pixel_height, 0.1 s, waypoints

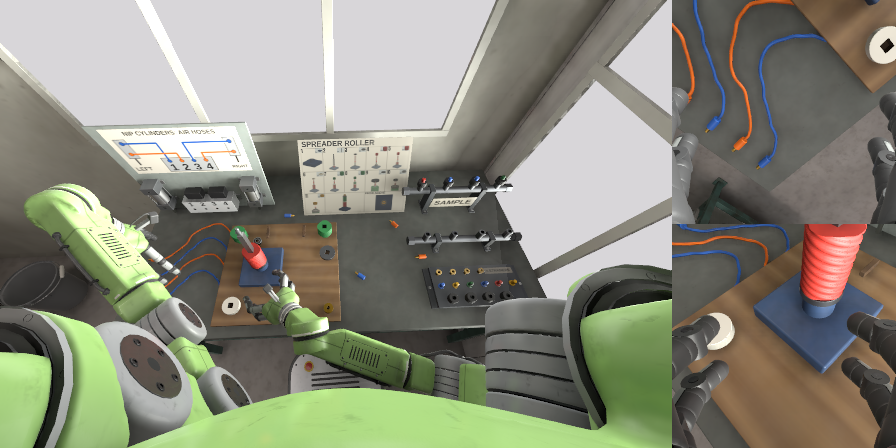R -208 704 211, -62 56 55, 67 0 75, 87, tips 19 -52 147, 18 52 147, -18 52 147, -18 -52 147. L -494 617 274, 4 100 4, 71 0 -71, 126, tips 18 74 147, 18 -74 147, -18 -74 147, -18 74 147. Base. Camera 839, 0 85 53, 100 0 0

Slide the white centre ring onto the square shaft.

R265294128500499500499t500500500i500500500m500500500r500500500 L157257222 B500500500
